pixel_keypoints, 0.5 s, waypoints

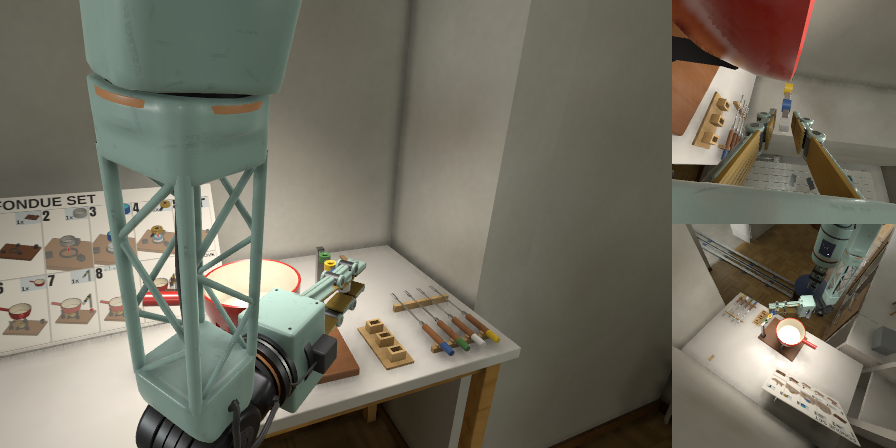R 27 97 632, 47 -30 83, 3 -93 -35, 32. Camera 1200, 3 -94 -34

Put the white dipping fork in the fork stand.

R567636503569608518581577525
